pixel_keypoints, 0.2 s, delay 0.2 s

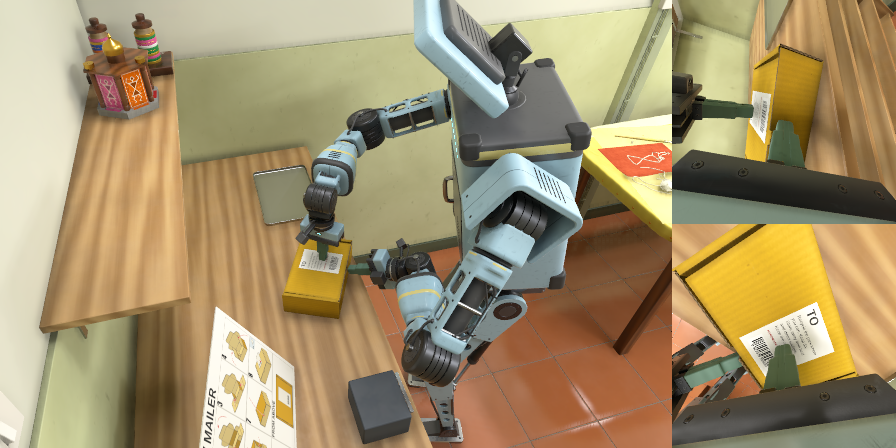R -37 89 1386, 1 74 67, -92 -25 29, 0. L 48 130 1393, -84 5 54, 38 77 51, 0. Base. Camera 1095, 0 -74 -67

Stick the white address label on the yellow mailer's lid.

R465510487470558488464555488 L553566500518572502515561499
